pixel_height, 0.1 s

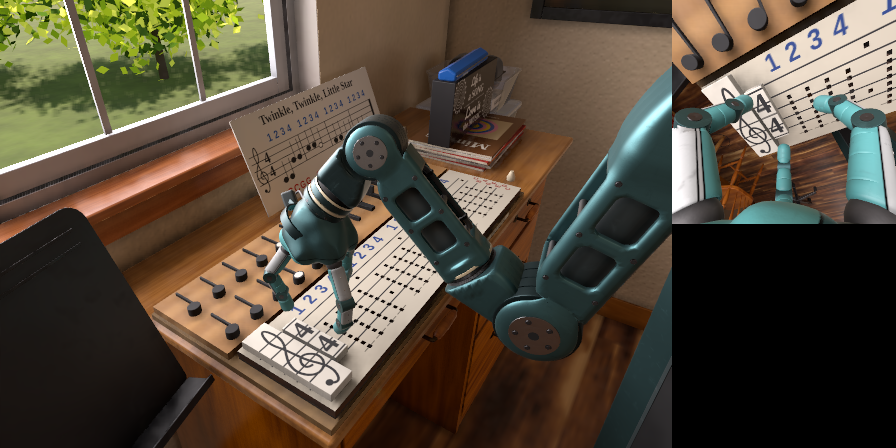R -32 444 502, 0 100 0, 100 0 -3, 81, tips 0 -49 152, 41 24 153, -42 24 152. Base. Camera 528, -2 53 85, 100 3 0

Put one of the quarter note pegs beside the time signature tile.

R315301085500501500480t500511500i490494500m510494500 B500500500
